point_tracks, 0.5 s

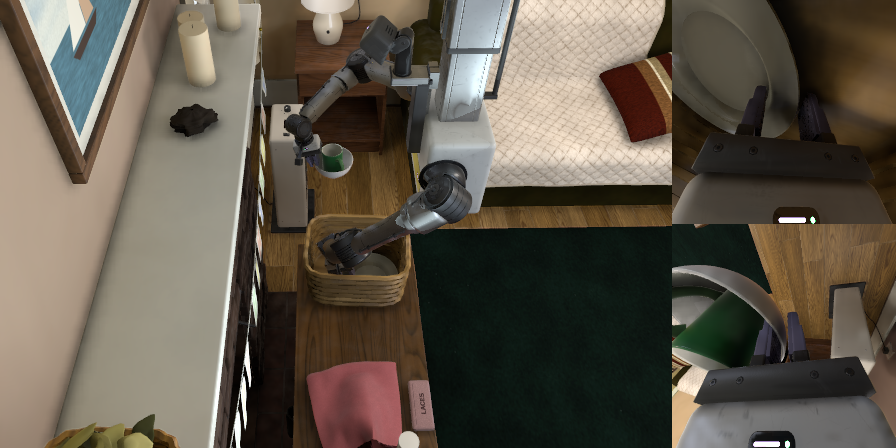R -81 -236 2324, 30 64 71, -95 16 26, 13. L 38 189 2336, 35 63 69, -94 19 30, 42. Base. Camera 2383, 0 -66 -75
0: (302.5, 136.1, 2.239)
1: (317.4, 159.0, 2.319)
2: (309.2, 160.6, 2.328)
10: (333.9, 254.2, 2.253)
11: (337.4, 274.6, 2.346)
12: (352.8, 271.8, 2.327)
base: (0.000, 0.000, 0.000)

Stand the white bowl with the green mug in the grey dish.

0: (301.8, 135.7, 2.238)
1: (315.8, 158.7, 2.319)
2: (310.8, 159.8, 2.325)
10: (333.1, 251.5, 2.241)
11: (336.0, 272.1, 2.334)
12: (351.6, 269.5, 2.317)
